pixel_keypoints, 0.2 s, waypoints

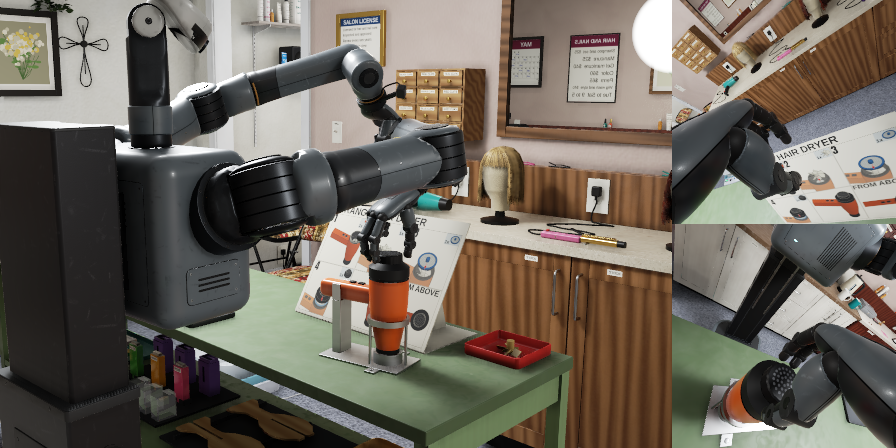R 109 58 1478, -1 98 19, -88 8 -47, 64, tips 17 6 123, 27 86 125, 6 87 124, -13 40 67. L 123 -144 1666, 0 98 18, -49 15 -86, 23, tips 17 -19 123, 26 -74 125, 6 -44 75, -13 -40 67. Base. Camera 1373, 0 -98 -18

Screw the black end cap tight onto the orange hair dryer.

R555453500568539499537545502t500506500i499495500m500495500r500500500 L554323500548404498558402501t500500500i500500500m500500500r500500499
